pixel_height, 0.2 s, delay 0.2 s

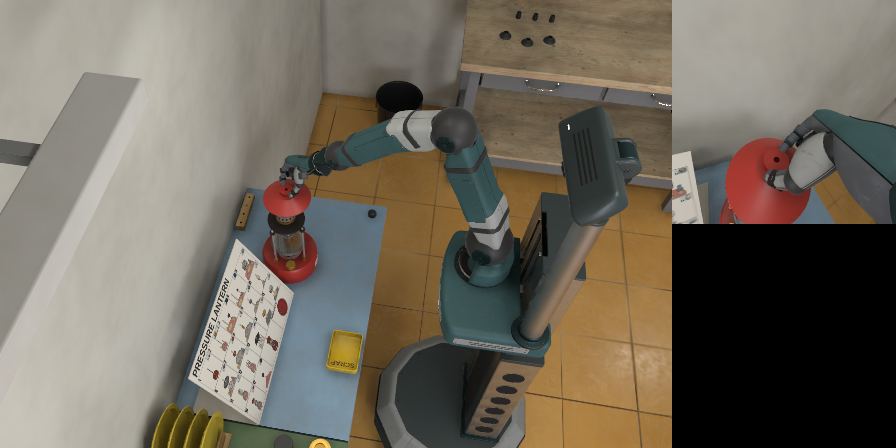R -138 1397 1120, -35 91 -22, -52 1 85, 20, tips 16 23 124, 16 70 125, 6 45 63. Base. Camera 1763, 0 81 58, 100 0 0

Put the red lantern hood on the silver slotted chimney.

R284190359500498501485t503514497i502486497m500500500 B500500500
